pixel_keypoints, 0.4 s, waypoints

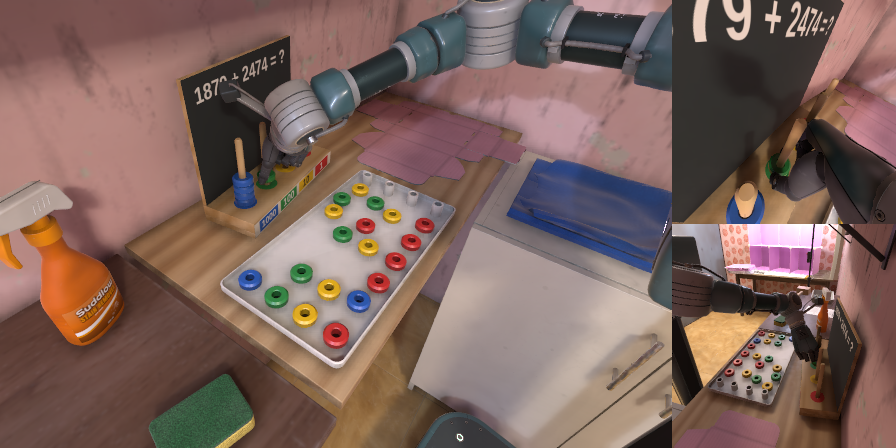R -133 -101 713, -42 64 64, 16 -64 75, 17, tips 16 25 124, 16 69 125, 6 45 63, -10 43 56, -22 41 51. Camera 457, 6 -76 -65

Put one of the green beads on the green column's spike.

R452352510430432517433423501t501510498i501490497m500500500r500500500l501499500
